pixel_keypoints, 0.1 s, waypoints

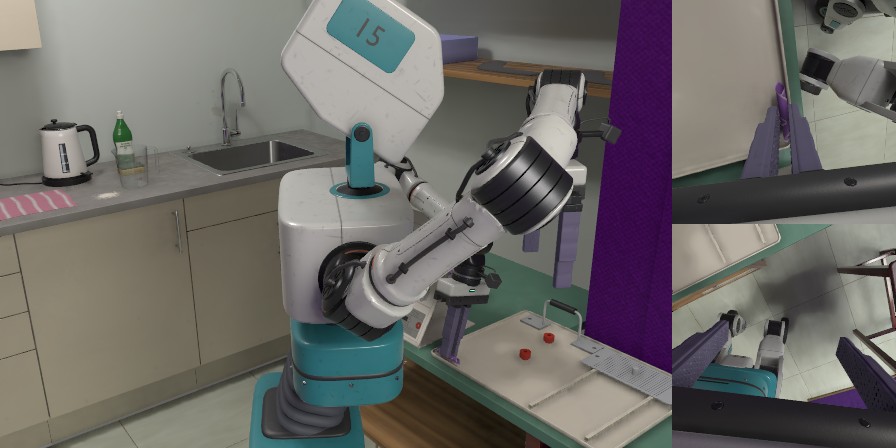R 322 57 1049, 2 94 34, 6 34 -94, 128. L 254 285 1532, -19 96 18, -79 -4 -62, 11. Base. Camera 821, -2 -94 -34

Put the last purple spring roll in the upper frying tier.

R713442500 L631578493615654495623653492 B500500500
